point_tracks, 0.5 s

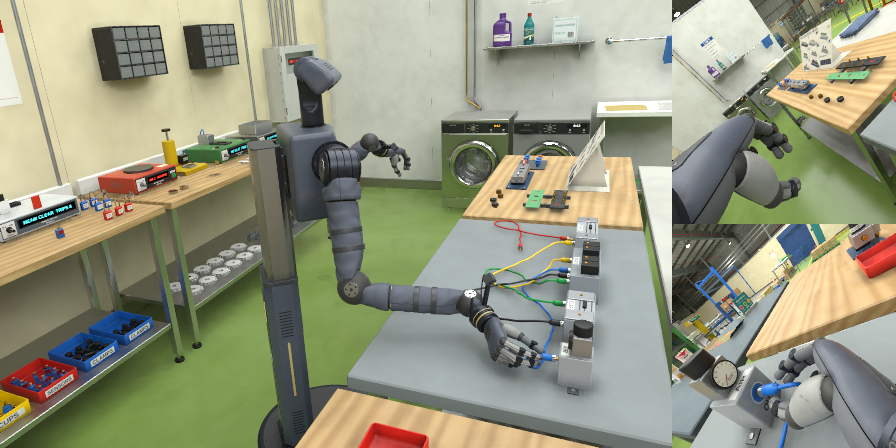R 466 303 1235, 84 38 -38, -51 32 -80, 22, tips 15 28 124, 23 65 125, 6 66 125, -10 40 66, -22 39 59. L 276 -222 2203, 35 79 50, -64 60 -49, 33, tips 15 -23 124, 23 -71 125, 6 -70 126, -10 -40 66, -21 -39 59. Base. Camera 778, -8 -94 -33
0: (486.4, 329.8, 1.281)
1: (537.5, 348.8, 1.252)
2: (533.7, 358.2, 1.218)
3: (0.015, 0.028, 0.124)
4: (0.023, 0.065, 0.125)
5: (0.006, 0.066, 0.125)
6: (-0.010, 0.040, 0.066)
7: (-0.022, 0.039, 0.059)
10: (393.2, 144.3, 2.142)
11: (398.1, 172.8, 2.190)
12: (405.5, 165.8, 2.216)
13: (0.015, -0.023, 0.124)
14: (0.023, -0.071, 0.125)
15: (0.006, -0.070, 0.126)
16: (-0.010, -0.040, 0.066)
17: (-0.021, -0.039, 0.059)
base: (0.000, 0.000, 0.000)

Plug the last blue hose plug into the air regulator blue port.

0: (483.6, 329.3, 1.285)
1: (534.5, 348.2, 1.256)
2: (530.6, 357.6, 1.221)
4: (0.024, 0.066, 0.126)
5: (0.006, 0.065, 0.125)
7: (-0.021, 0.039, 0.059)
10: (393.2, 144.3, 2.143)
11: (398.1, 172.8, 2.190)
12: (405.4, 165.9, 2.216)
14: (0.024, -0.071, 0.125)
17: (-0.022, -0.039, 0.059)
